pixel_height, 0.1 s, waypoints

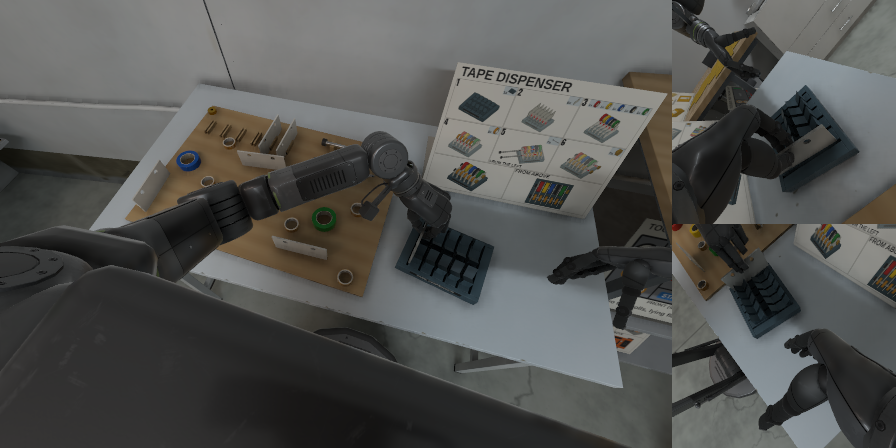R 444 534 140, -48 65 -58, -29 51 81, 96, tips 15 -12 123, 21 106 124, 4 106 125, -13 107 122, -28 104 102. L 192 586 304, 14 99 4, -87 10 49, 0, tips 15 -39 124, 23 -53 125, 6 -53 126, -10 -43 56, -22 -42 51. Base. Head 19 61. Camera 673, 0 88 48, 100 1 0

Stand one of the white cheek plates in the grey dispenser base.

R584297139500500500500t500500500i500500500m500500500r500500500l500500500 L424231083505500506500t500486495i498507497m499508496r500500500l501500501 B500500500 E500497
